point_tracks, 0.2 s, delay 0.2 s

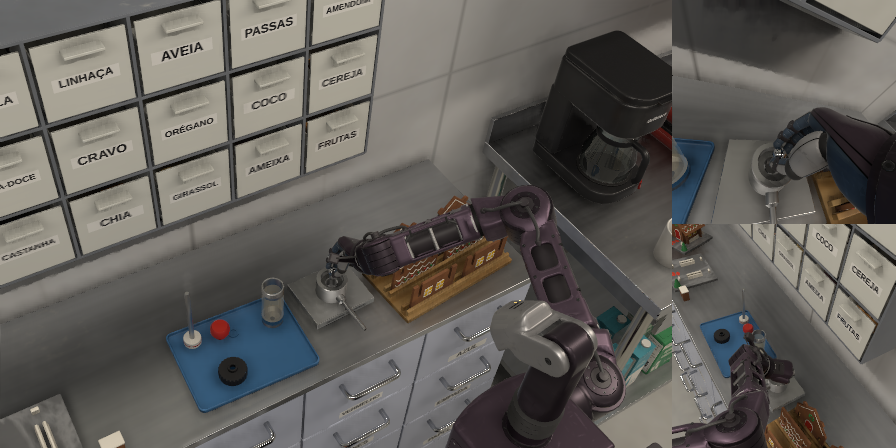R -5 93 1598, -41 64 65, -7 -74 67, 11, tips 13 27 104, 20 51 105, 4 52 105, -8 35 47, -18 35 43. Base. Camera 1322, 6 -68 -73
0: (357.8, 231.9, 1.520)
1: (332.8, 275.3, 1.588)
2: (331.8, 263.3, 1.609)
3: (0.013, 0.027, 0.104)
4: (0.020, 0.051, 0.105)
5: (0.004, 0.052, 0.105)
6: (-0.008, 0.035, 0.047)
7: (-0.018, 0.035, 0.043)
base: (0.000, 0.000, 0.000)

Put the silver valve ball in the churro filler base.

0: (357.4, 236.2, 1.535)
1: (332.5, 276.8, 1.607)
2: (331.9, 269.2, 1.620)
3: (0.015, 0.042, 0.099)
4: (0.019, 0.043, 0.102)
5: (0.004, 0.045, 0.102)
6: (-0.008, 0.034, 0.048)
